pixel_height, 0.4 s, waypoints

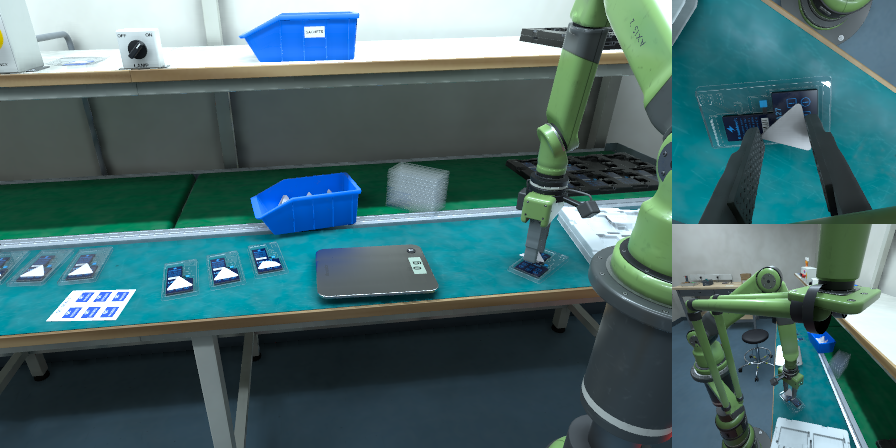R 378 463 768, 0 100 0, -62 0 -78, 39. Camera 490, -1 45 89, 100 2 0

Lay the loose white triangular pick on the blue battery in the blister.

R533263007500499501515
